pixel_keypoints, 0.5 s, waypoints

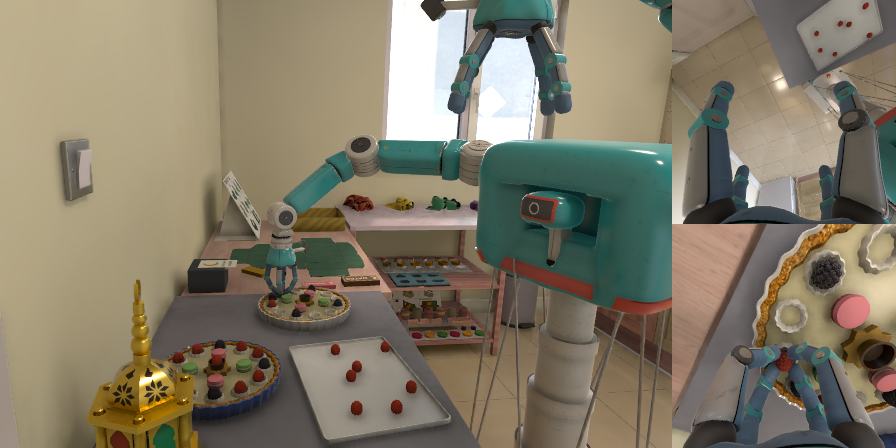R -155 185 1320, -3 98 22, -4 21 -98, 17, tips 0 -15 123, 14 0 123, 0 15 123, -15 0 123. L 191 -136 527, -2 98 21, -48 -20 85, 126, tips 0 73 123, 73 0 123, 0 -73 123, -73 0 123. Base. Camera 1272, 2 -98 -21

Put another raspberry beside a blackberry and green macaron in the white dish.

R445535500446591503444600497t500497500i503500500m500503500r497500500 L678150500
